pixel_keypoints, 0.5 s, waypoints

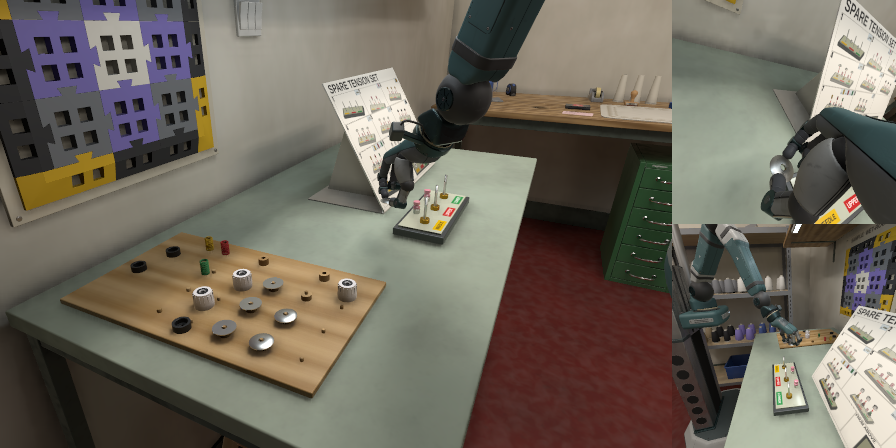R 94 -35 770, -20 91 36, -26 -40 88, 13, tips 17 27 107, 18 65 108, 7 44 65. Base. Camera 375, 0 -91 -42

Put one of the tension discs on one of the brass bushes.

R615345669600431677598426659t500502499i501496498m500500500 B500500500
